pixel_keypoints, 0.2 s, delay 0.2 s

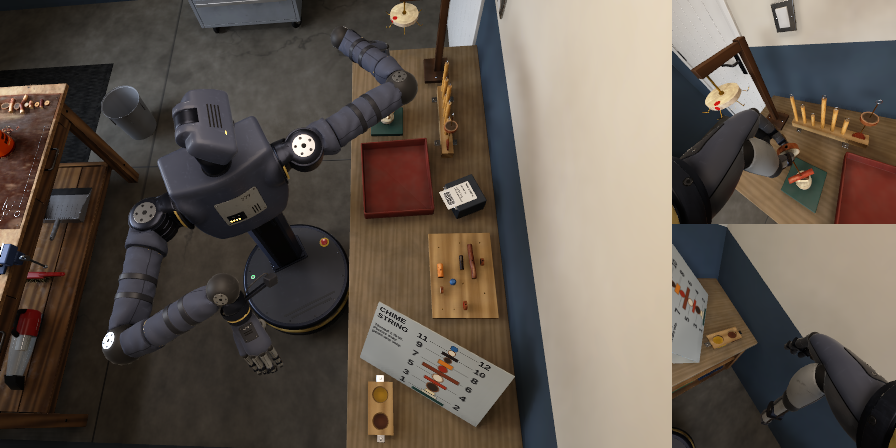R -167 296 1163, 11 38 92, 43 81 -39, 96, tips 15 -12 123, 21 106 124, 4 106 125, -13 107 122, -28 104 102. L 173 -542 1643, 37 59 72, -71 67 -19, 0, tips 15 -37 124, 16 -56 125, 7 -45 63, -10 -43 56, -22 -42 51. Camera 2424, -12 -38 -92

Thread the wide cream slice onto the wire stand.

R419664500 L538236522t503484494i503516494m500500500r500500500l501501501
